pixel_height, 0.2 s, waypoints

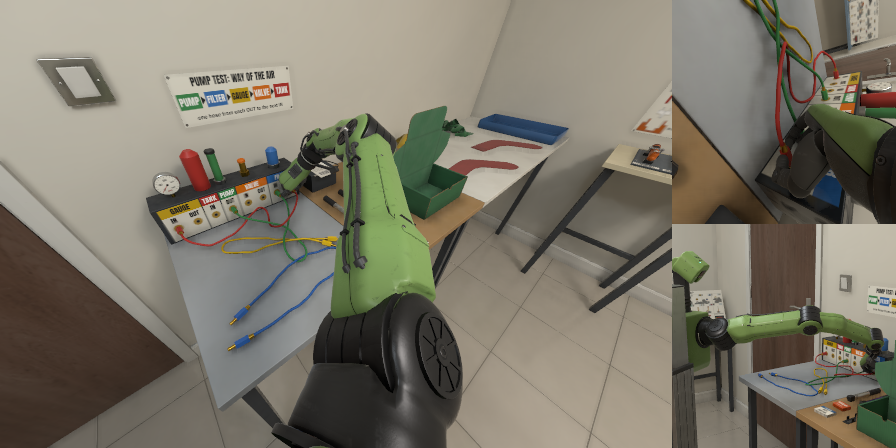R -161 433 702, -25 79 56, -73 23 -65, 2, tips 20 35 106, 19 58 108, 7 45 62, -10 43 56. Base. Head -69 40. Camera 470, 0 64 77, 100 0 0

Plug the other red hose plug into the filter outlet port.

R291190038499499502498t499509495i501491494m500499504r500498504 B500500500
